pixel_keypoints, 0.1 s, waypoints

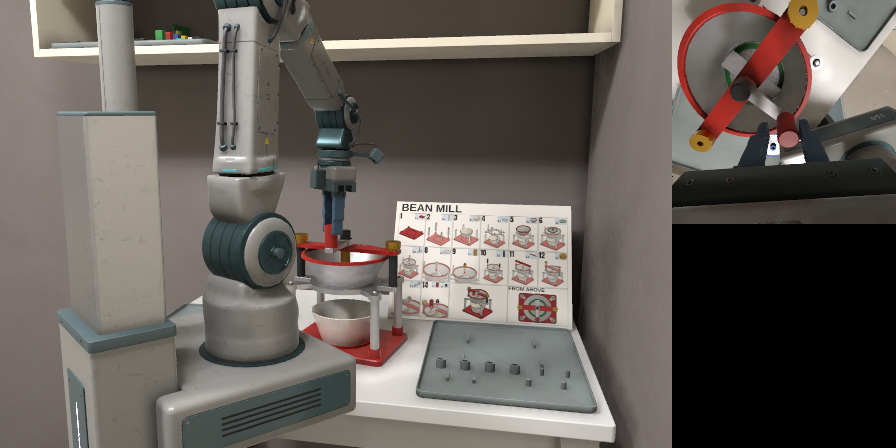R -7 7 1277, -3 99 10, 38 11 -92, 35. Base. Camera 495, 0 -98 -17

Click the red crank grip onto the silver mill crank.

R499403499491491498501496498 B501500500
